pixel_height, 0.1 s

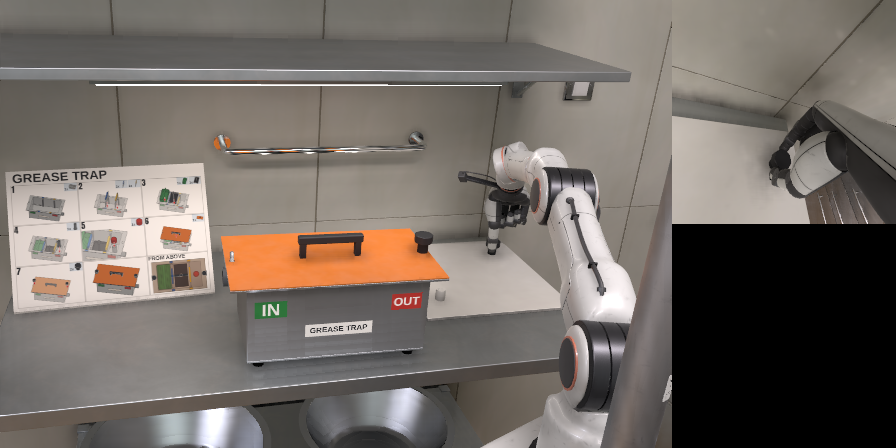R 451 716 1670, 0 100 1, 28 -1 96, 16, tips 21 40 176, 22 93 178, 9 62 95, -14 58 85, -30 57 76. Base. Camera 761, 2 38 92, 100 -5 0

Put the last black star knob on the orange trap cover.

R492239047500500500485t501512497i501489497m500500496r499501496l500501497
